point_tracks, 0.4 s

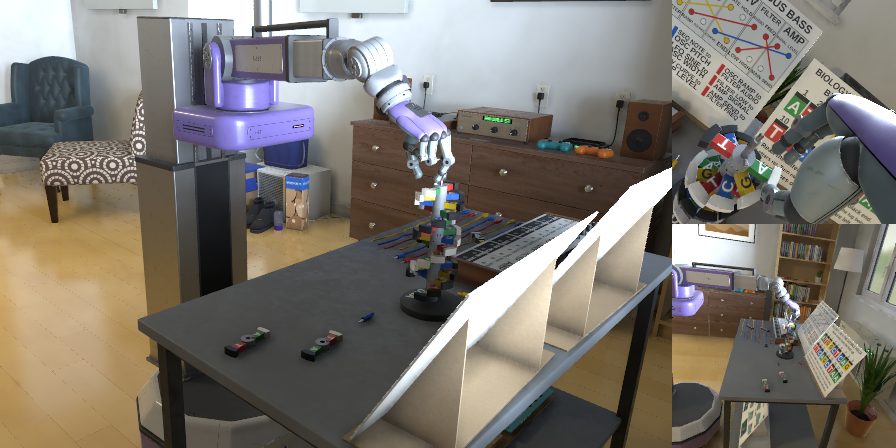R 169 -93 1092, 6 93 36, 79 18 -59, 30, tips 15 26 122, 24 71 123, 7 70 123, -8 30 72, -18 31 64. Base. Camera 525, 3 -95 -31
0: (427.9, 106.0, 1.048)
1: (416.1, 170.2, 1.106)
2: (440.0, 173.7, 1.077)
3: (0.015, 0.026, 0.122)
4: (0.024, 0.071, 0.123)
5: (0.007, 0.070, 0.123)
6: (-0.008, 0.030, 0.072)
7: (-0.018, 0.031, 0.064)
base: (0.000, 0.000, 0.000)

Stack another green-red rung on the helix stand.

0: (395.9, 99.8, 1.110)
1: (381.9, 161.1, 1.163)
2: (407.2, 162.5, 1.152)
3: (0.015, 0.025, 0.122)
4: (0.023, 0.069, 0.123)
6: (-0.008, 0.031, 0.078)
7: (-0.018, 0.032, 0.071)
